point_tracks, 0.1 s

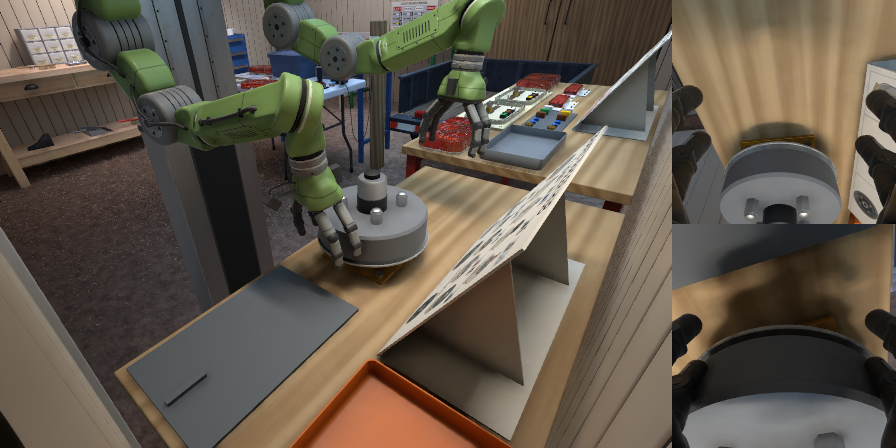R -17 29 668, 16 80 58, -57 -41 72, 110, tips 18 -63 147, 18 63 147, -18 68 145, -18 -66 146. L 256 -180 801, -6 89 45, 65 38 -66, 110, tips 19 63 147, 18 -63 146, -18 -63 147, -18 63 147. Base. Camera 450, -5 -85 -53
0: (312.8, 183.1, 0.598)
1: (346.2, 255.3, 0.622)
2: (307.8, 224.3, 0.715)
3: (0.018, -0.063, 0.147)
4: (0.018, 0.063, 0.147)
5: (-0.018, 0.068, 0.145)
6: (-0.018, -0.066, 0.146)
10: (461.8, 84.6, 0.747)
11: (476.6, 149.0, 0.758)
12: (426.1, 135.7, 0.844)
13: (0.019, 0.063, 0.147)
14: (0.018, -0.063, 0.146)
15: (-0.018, -0.063, 0.147)
16: (-0.018, 0.063, 0.147)
base: (0.000, 0.000, 0.000)

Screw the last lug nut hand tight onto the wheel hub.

0: (316.4, 182.2, 0.597)
1: (350.5, 254.0, 0.622)
2: (309.8, 223.6, 0.714)
3: (0.018, -0.063, 0.146)
4: (0.018, 0.063, 0.146)
5: (-0.018, 0.048, 0.149)
6: (-0.018, -0.050, 0.149)
10: (462.4, 84.9, 0.748)
11: (477.1, 149.2, 0.759)
12: (426.5, 135.9, 0.845)
15: (-0.018, -0.062, 0.147)
